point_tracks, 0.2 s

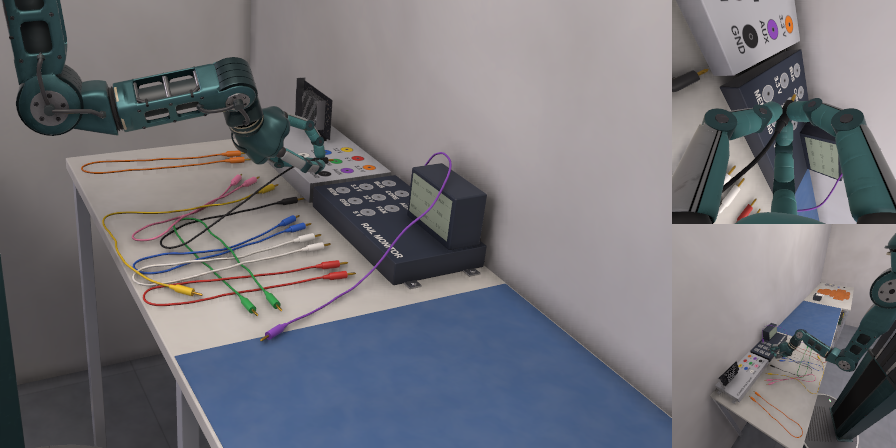R -36 -111 1493, 73 33 60, 68 -33 -65, 7, tips 0 -11 152, 11 6 151, -11 6 152. Base. Camera 677, 6 -89 -45
0: (259.8, 131.2, 1.422)
1: (308.9, 161.7, 1.502)
2: (319.4, 155.8, 1.485)
3: (0.000, -0.011, 0.152)
4: (0.011, 0.006, 0.151)
5: (-0.011, 0.006, 0.152)
base: (0.000, 0.000, 0.000)

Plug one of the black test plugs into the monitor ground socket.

0: (258.5, 128.1, 1.414)
1: (311.3, 154.1, 1.492)
2: (318.2, 146.1, 1.482)
3: (0.000, 0.002, 0.145)
4: (-0.005, -0.003, 0.141)
5: (0.007, -0.004, 0.141)
